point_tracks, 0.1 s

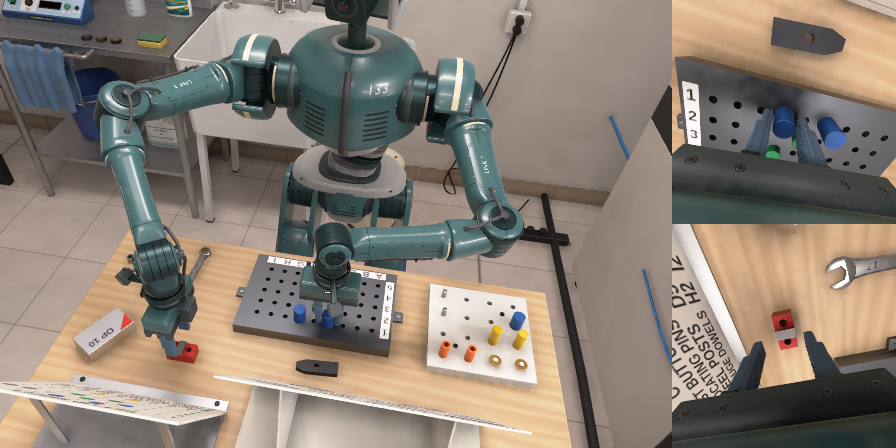R -297 212 964, -5 73 68, 16 -67 73, 49. L -15 187 1034, -5 73 69, -99 -13 7, 29. Base. Camera 874, 5 -73 -68
0: (165.7, 295.6, 0.882)
1: (169.4, 351.9, 0.939)
2: (183.8, 321.3, 0.989)
10: (330.0, 276.8, 0.952)
11: (315.6, 314.0, 1.036)
12: (339.5, 317.6, 1.033)
base: (0.000, 0.000, 0.000)

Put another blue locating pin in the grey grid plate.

0: (165.7, 295.8, 0.882)
1: (169.4, 352.0, 0.939)
2: (183.8, 321.3, 0.989)
10: (330.0, 277.3, 0.952)
11: (314.3, 314.2, 1.037)
12: (340.7, 318.1, 1.033)
